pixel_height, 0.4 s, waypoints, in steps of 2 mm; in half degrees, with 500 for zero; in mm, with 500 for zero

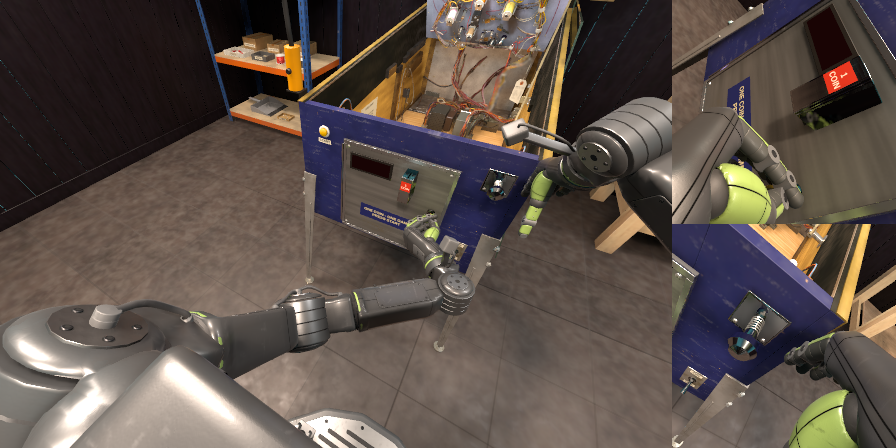R 350 342 367, 0 100 0, 50 0 87, 96, tips 15 -12 123, 21 106 124, 4 106 125, -13 107 122, -28 104 102. L 235 481 494, 51 -1 86, 83 -23 -50, 0, tips 7 -44 122, 19 -34 117, 3 -58 127, -12 -47 122, -27 -49 110. Camera 1127, 0 72 70, 100 0 0

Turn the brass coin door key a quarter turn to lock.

R526210392500500500500 L426216321469501450501t519469482i500501499m502519490r500500500l500500500
